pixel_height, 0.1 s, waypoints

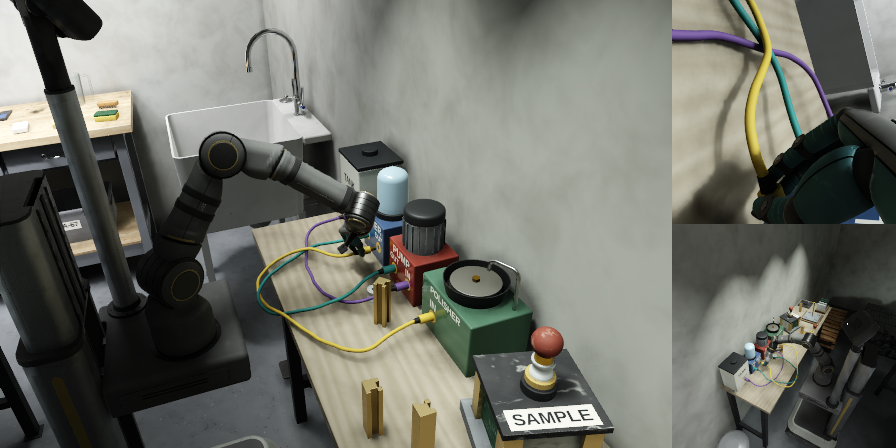R 20 715 1105, 30 93 19, -53 0 85, 11, tips 13 25 105, 17 49 106, 3 49 104. Base. Camera 766, -2 50 87, 100 5 0

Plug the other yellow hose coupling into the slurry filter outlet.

R359249051499491502489t497517495i500488495m501496498 B500500500
